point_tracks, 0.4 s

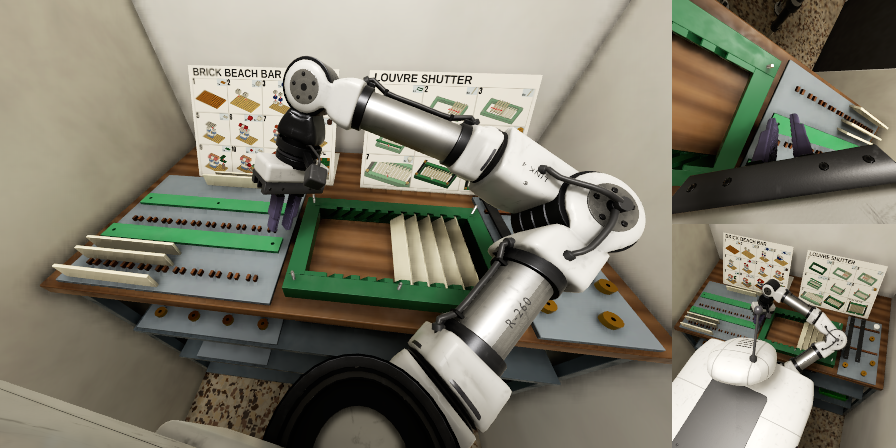R -102 -2 420, -32 81 49, -74 10 -66, 18. Base. Camera 1232, 0 -70 -72
0: (294.6, 160.1, 0.361)
1: (288.4, 220.7, 0.432)
2: (269.7, 222.8, 0.407)
base: (0.000, 0.000, 0.000)

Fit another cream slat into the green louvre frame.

0: (199.9, 158.9, 0.353)
1: (222.3, 218.2, 0.435)
2: (203.2, 226.8, 0.407)
